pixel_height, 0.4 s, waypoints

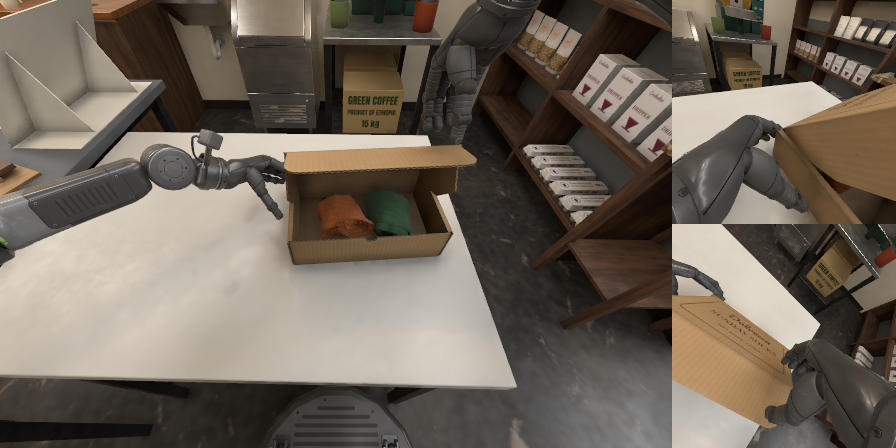R 154 199 337, 2 93 -36, -7 36 93, 68, tips 15 5 124, 21 88 126, 4 89 125, -13 89 121, -27 91 108. L -103 395 397, 69 70 -19, -26 0 -97, 96, tips 15 12 123, 21 -106 124, 4 -106 125, -12 -107 122, -27 -101 104. Base. Head 0 43. Camera 423, 0 78 62, 100 0 0

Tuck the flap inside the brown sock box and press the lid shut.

R384137222500500500501t500499500i500500500m500500500r500500500l500500500 L290196025500500500500t500500500i500500500m500500500r500501500l499496498 B500500500
